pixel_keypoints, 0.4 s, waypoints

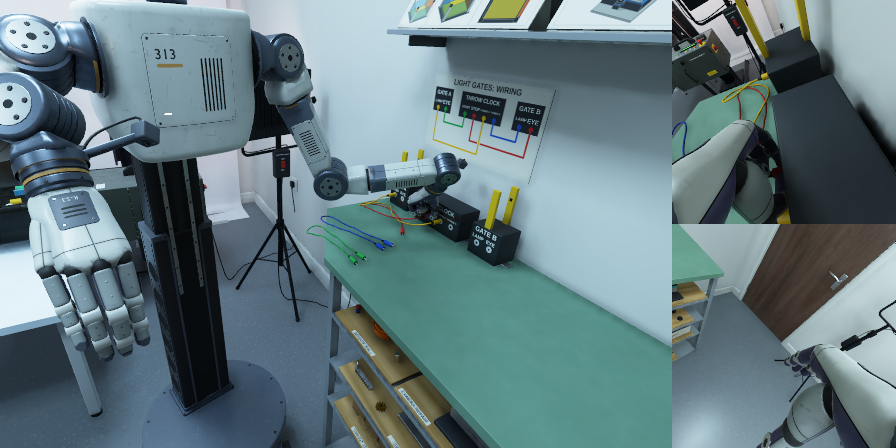R -244 95 424, -4 89 45, 67 36 -65, 96, tips 15 -12 123, 21 106 124, 4 106 125, -13 107 122, -28 104 102. L 294 -16 1221, 22 86 47, 63 24 -74, 0, tips 14 -36 105, 18 -57 108, 6 -45 62, -10 -43 56, -22 -42 51. Base. Camera 546, 5 -89 -45

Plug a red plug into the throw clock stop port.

R262479503273588502303665502 L585441500592492500587490500t505486493i503515491m500500501r501501500l500500500 B500500500
